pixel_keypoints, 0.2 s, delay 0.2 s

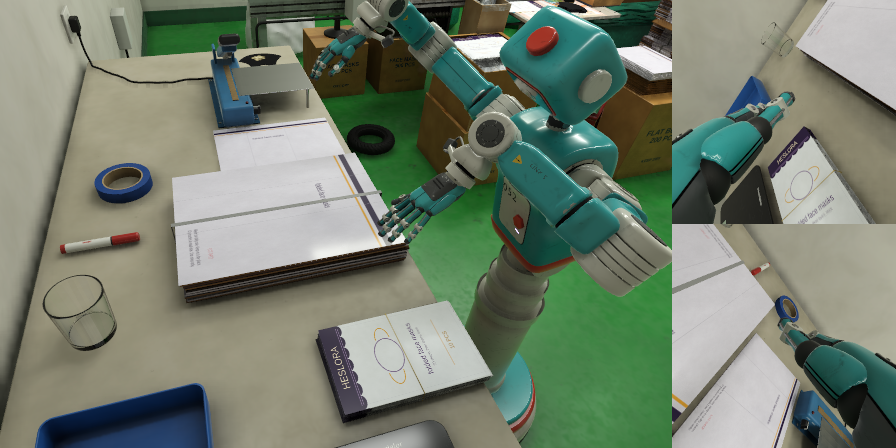R 10 -292 903, -6 74 66, -98 9 -19, 15, tips 42 60 57, 20 82 75, 4 88 79, -13 81 77, -30 72 64. L 123 2 678, -7 75 66, 93 -19 31, 25, tips 46 -58 57, 21 -90 69, 4 -96 73, -14 -90 70, -31 -76 61. Camera 625, 4 -74 -67

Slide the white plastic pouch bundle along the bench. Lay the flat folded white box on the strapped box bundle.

R488226598494309589474308590t503499501i501508495m500508494r499509494l499504496 L593503492586588492561601487t501501500i500500500m500500500r500500500l500499499
